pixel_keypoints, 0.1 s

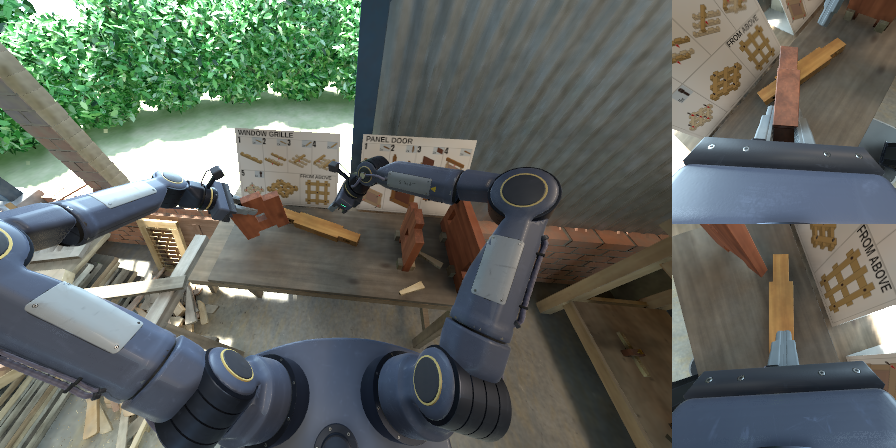R -12 -57 762, -50 37 79, 34 -75 57, 0. L -267 -52 704, 59 13 80, 44 78 -45, 24. Base. Camera 719, 0 -62 -78

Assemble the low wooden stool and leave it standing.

R511461538489493521496476547 L376462499416477506414470491
